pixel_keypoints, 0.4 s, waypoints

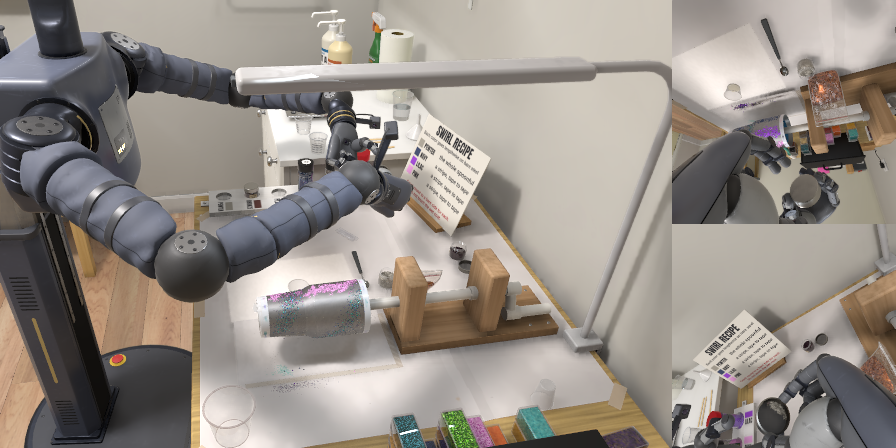R 93 -90 1128, -20 -27 94, 87 40 30, 22, tips 15 19 125, 15 68 126, 7 45 64, -10 43 57, -22 41 51. L 68 -117 1163, 44 35 -83, 32 -92 -21, 56, tips 16 -11 124, 24 -82 126, 6 -83 126, -10 -40 66, -22 -39 60. Base. Camera 811, 3 -83 -56

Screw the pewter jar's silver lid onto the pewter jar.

R568444492538411486550415484t501514498i502487497m500501499r500500500l500501499 L514399495540375488532435482t500500500i500501500m500500500r500500500l500500500 B500500500
